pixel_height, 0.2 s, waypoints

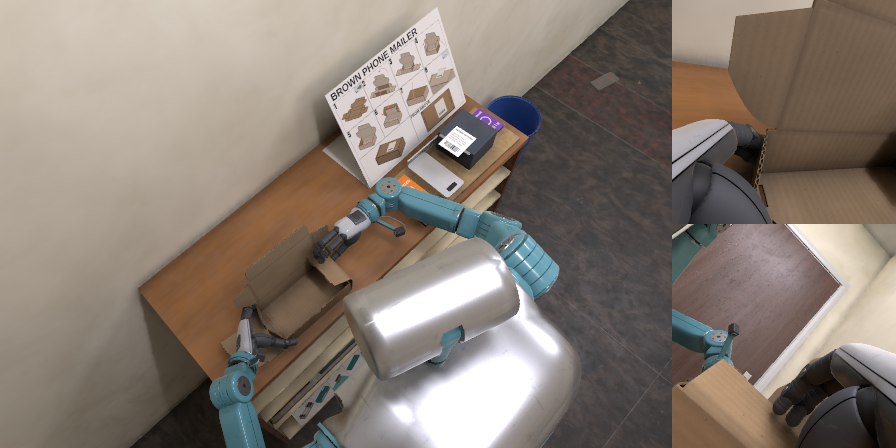R -90 1145 522, -62 57 -54, -43 -82 -38, 48, tips 15 13 125, 21 76 125, 4 77 125. L -214 1196 377, 67 57 48, 66 -14 -74, 96, tips 15 20 118, 22 -116 116, 5 -117 119. Base. Camera 1223, -5 88 47, 100 6 0

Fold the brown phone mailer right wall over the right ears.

R326257075509500495489t500508499i500497499m500498499 L276321026500500500500t500499500i499501501m500500500 B500500500
